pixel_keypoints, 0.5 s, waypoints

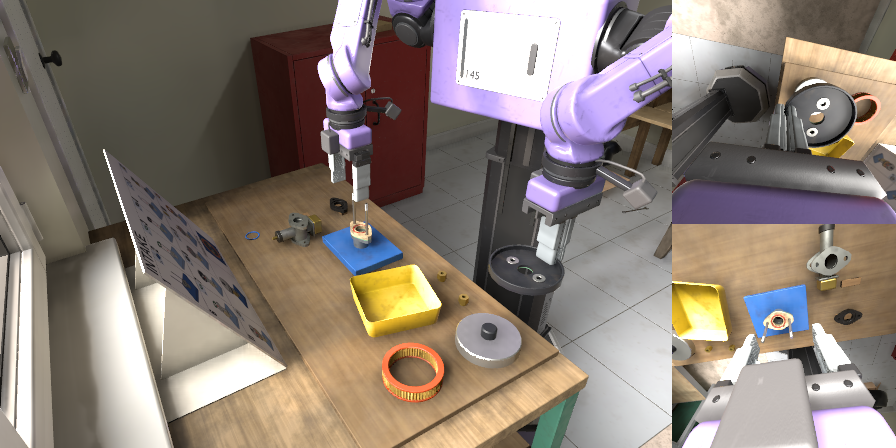R 26 -76 910, 5 83 55, -48 -46 75, 78. L 310 40 688, 6 83 55, -88 31 -37, 4. Base. Camera 606, -6 -83 -55

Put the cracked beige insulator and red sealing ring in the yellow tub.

R519356497535461497508431497 L729430500707543501717536499 B500500500
